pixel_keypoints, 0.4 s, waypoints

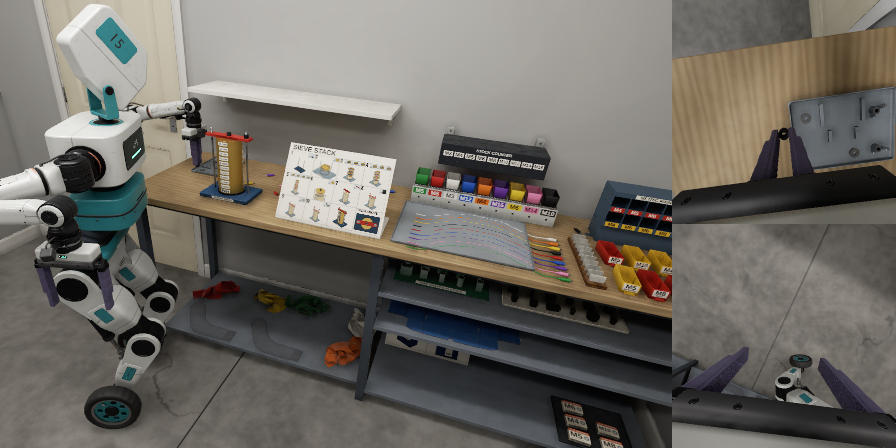R -650 200 1061, -7 88 46, -100 -7 -3, 128. L -646 -290 1933, -7 88 47, 29 -44 85, 17. Base. Camera 750, 7 -88 -46

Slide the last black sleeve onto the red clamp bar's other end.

R237556500 L367343435371383433368386439 B500500500
